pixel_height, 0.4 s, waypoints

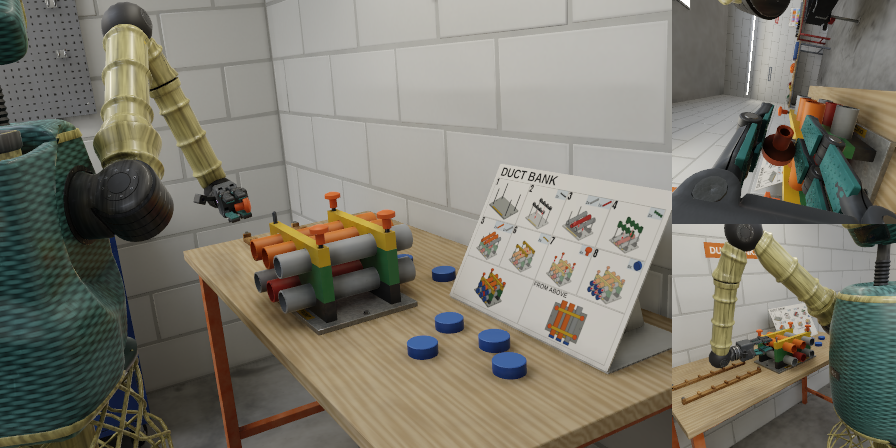R -273 330 1506, 35 -1 -94, 13 99 4, 36. Base. Camera 526, -3 25 97, 99 10 0

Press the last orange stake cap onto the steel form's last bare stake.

R247194226513488440491 B500500500
